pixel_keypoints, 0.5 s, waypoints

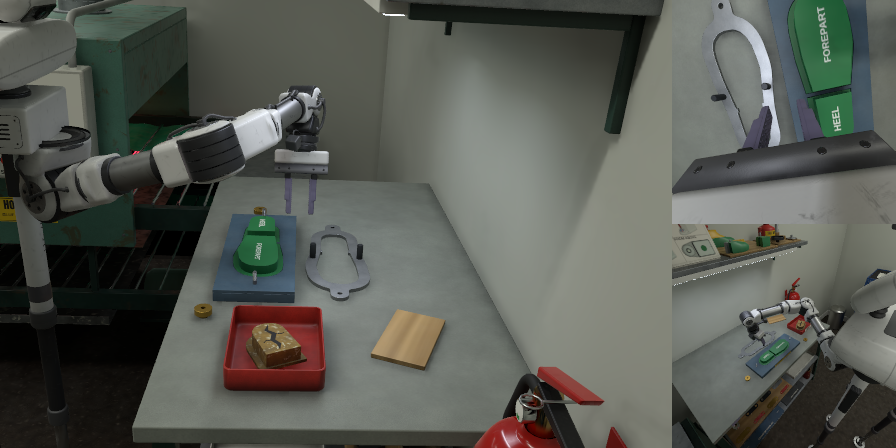R -76 -33 1409, -4 100 6, -100 -4 -6, 36. Base. Camera 607, 5 -92 -38

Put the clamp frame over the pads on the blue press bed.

R478415491489501488463500488 B500500500
